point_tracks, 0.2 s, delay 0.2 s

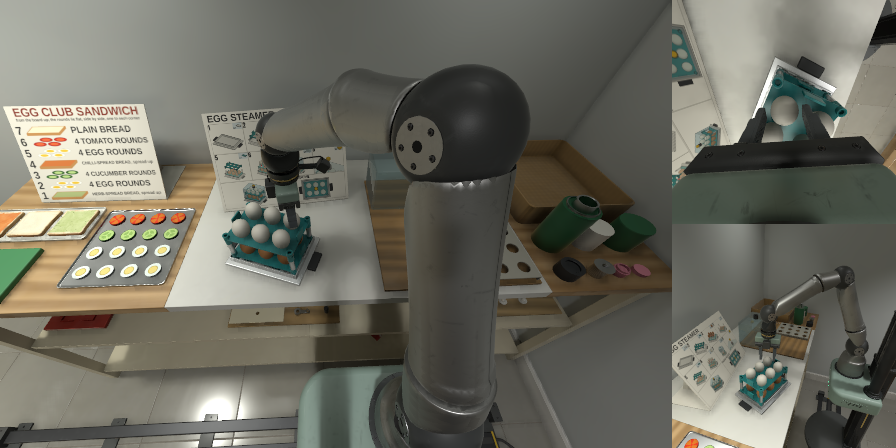R -113 -25 659, 0 65 76, 22 74 -64, 51. Base. Head -2 49. Camera 627, 0 -65 -76
0: (283.8, 176.2, 0.568)
1: (289.2, 203.7, 0.681)
2: (292.3, 223.7, 0.636)
base: (0.000, 0.000, 0.000)
head: (-0.042, 0.860)

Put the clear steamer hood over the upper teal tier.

0: (307.8, 153.8, 0.566)
1: (309.0, 185.1, 0.680)
2: (313.8, 203.8, 0.635)
head: (-0.044, 0.860)
